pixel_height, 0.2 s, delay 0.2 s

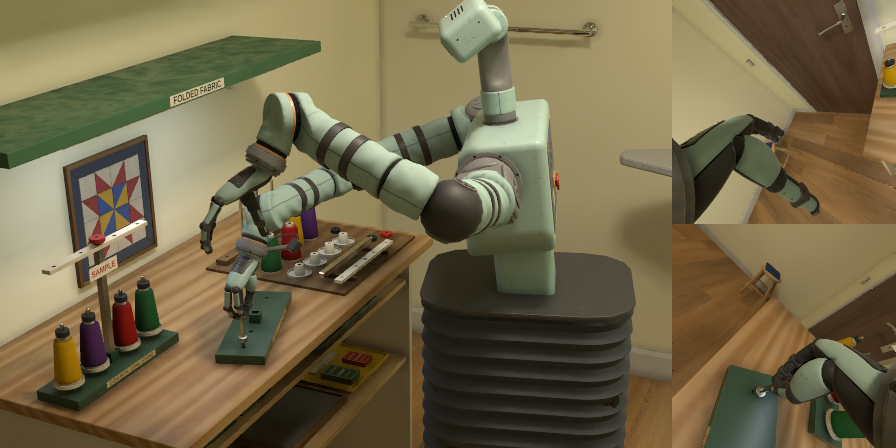R -207 851 1822, 2 100 6, -60 6 -80, 0, tips 12 34 104, 17 42 104, 3 47 105. L -171 555 1462, 0 100 0, 84 0 54, 81, tips 13 10 103, 18 -89 104, 3 -90 105. Base. Camera 948, -1 34 94, 100 3 0

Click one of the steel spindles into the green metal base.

R242315092500500500500t499508497i500498500m501495497 L235236394 B500500500
